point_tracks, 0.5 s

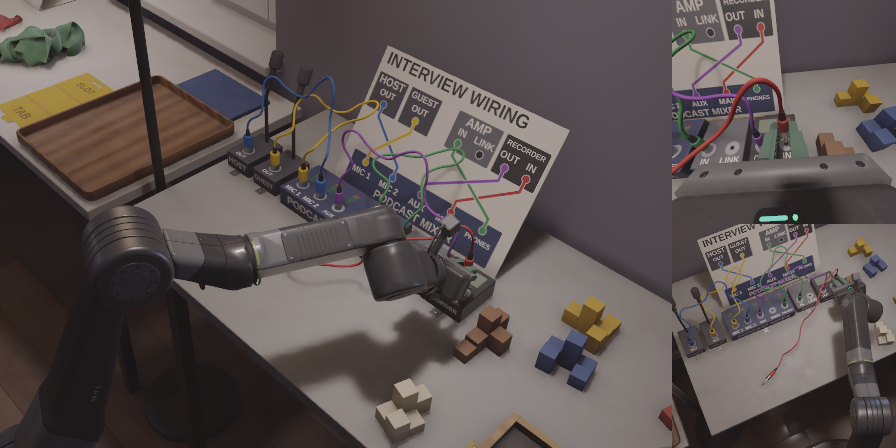R 216 76 1272, 59 2 80, 70 48 -53, 13. Base. Camera 974, 4 -76 -65
0: (428.5, 270.3, 1.176)
1: (456.0, 263.1, 1.281)
2: (471.8, 273.3, 1.264)
base: (0.000, 0.000, 0.000)

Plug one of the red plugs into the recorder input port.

0: (427.9, 275.3, 1.182)
1: (458.3, 269.7, 1.284)
2: (467.9, 275.9, 1.274)
